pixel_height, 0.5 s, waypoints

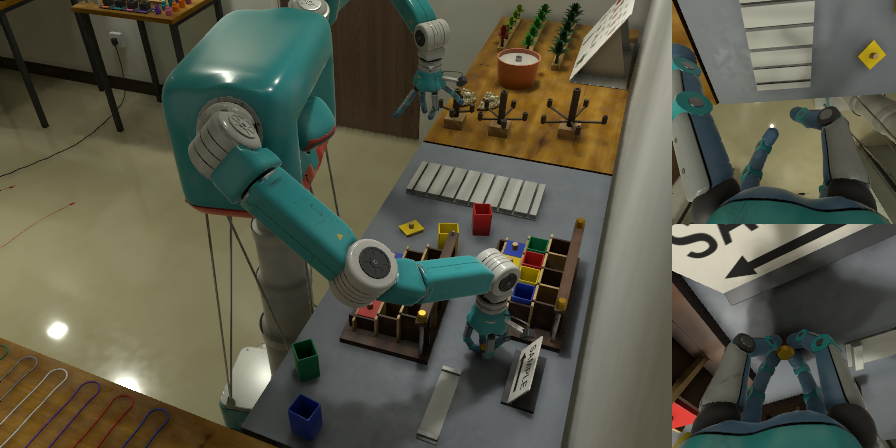R 257 1029 852, -1 100 -2, -100 -1 1, 12, tips 0 -12 122, 13 0 122, 0 13 122, -12 0 122. L 203 816 1486, -1 100 0, 28 0 -96, 23, tips 0 18 123, 96 0 108, 0 -18 123, -92 0 112. Base. Camera 1045, -3 62 78, 100 5 0

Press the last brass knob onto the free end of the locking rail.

R473283114500482500488t500527479i462500465m500462465r538500465 L427111229500500500499i500500500m500500500r497500497 B500500500
